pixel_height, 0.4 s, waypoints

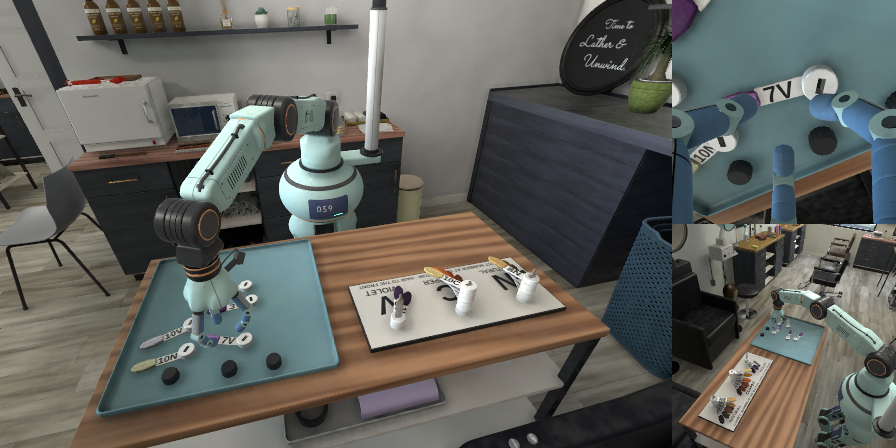R -245 511 430, -1 100 0, 62 0 -79, 44, tips 0 -31 146, 26 15 146, -26 15 146. Base. Camera 567, -2 53 85, 100 3 0

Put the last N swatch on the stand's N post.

R222327057500500500501t500500500i500501500m500500500 B500448500
